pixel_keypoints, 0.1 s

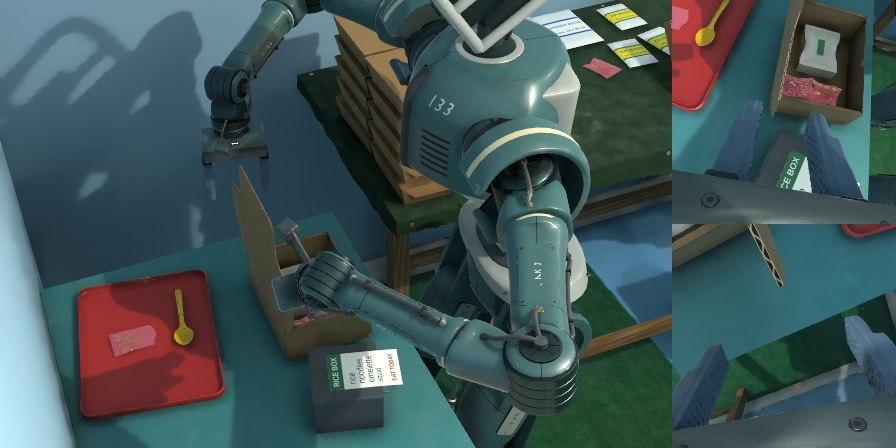R -177 -65 1980, 6 84 54, -99 13 -9, 86. L -55 97 1608, -22 11 97, 93 -26 25, 33. Base. Camera 1349, -4 -77 -64

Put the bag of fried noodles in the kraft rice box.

R383363499419446498361456499 L479588500 B500500500
